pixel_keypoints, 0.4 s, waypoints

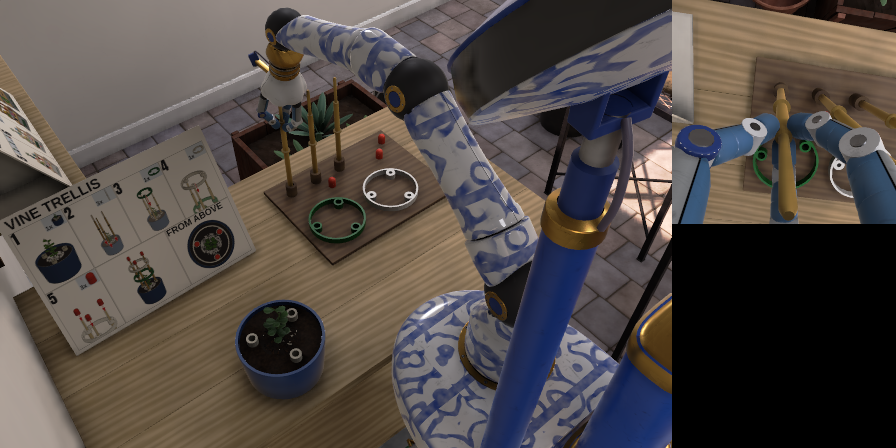R -113 -216 1389, -9 54 84, 96 -17 21, 7, tips 0 -12 146, 10 6 147, -9 5 147. Base. Camera 1101, -5 -67 -74

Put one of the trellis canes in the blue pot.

R445267482440330484449329483t500507497i489494494m511495494 B500500500
